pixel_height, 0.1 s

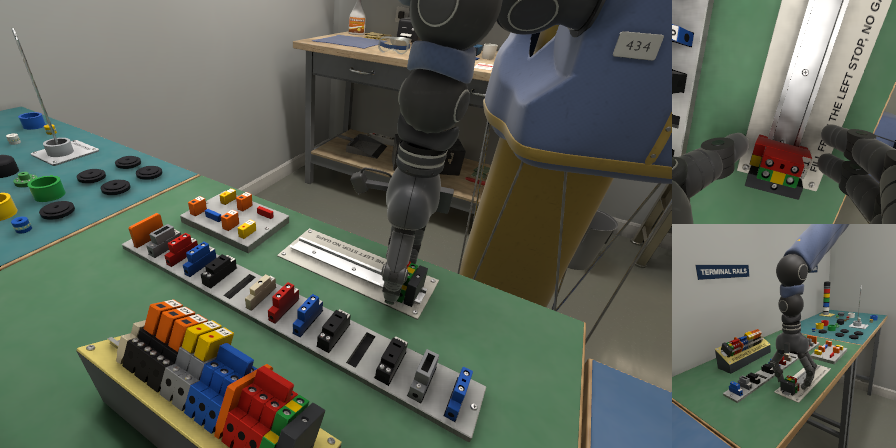R 115 380 437, -1 100 1, 30 0 95, 68, tips 0 -46 177, 15 45 178, -15 45 178. Camera 418, 3 56 83, 100 -5 0

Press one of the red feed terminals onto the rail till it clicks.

R398259060499501499501t500500500i500500500m500500500
